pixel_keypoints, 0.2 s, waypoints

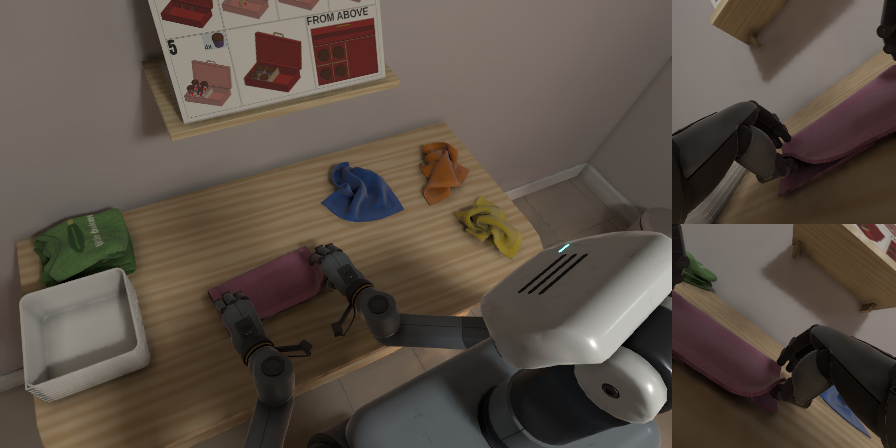R -40 110 1082, -41 8 91, -39 -92 -9, 28, tips 17 24 123, 26 69 124, 6 69 124, -15 69 121. L -219 196 1001, -40 7 91, 40 91 10, 27, tips 17 -25 124, 25 -68 125, 6 -69 125, -15 -69 121. Base. Camera 1757, 10 -58 -81

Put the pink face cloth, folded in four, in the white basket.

R505572495489586496480555496t500497500i500503500m500503500r500503500 L416642494408649495399617494t500504500i500498500m500497500r500497500 B500500500
